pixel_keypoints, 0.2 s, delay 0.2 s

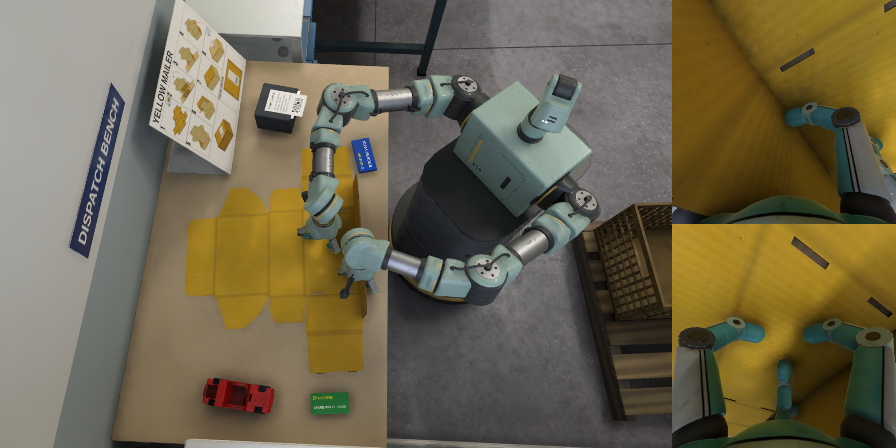R -35 36 1348, -2 36 93, 100 -4 4, 47, tips 0 -31 133, 27 16 132, -27 16 133. L 68 139 1305, 6 35 94, -100 7 4, 20, tips 0 11 133, 29 -17 134, -8 -6 133. Base. Camera 1278, 1 -35 -94

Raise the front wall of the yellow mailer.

R487497507472520506502518507t500498505i512506509m490509508 L522558508519575507527574507t500489491i481511490m516511485 B500500500
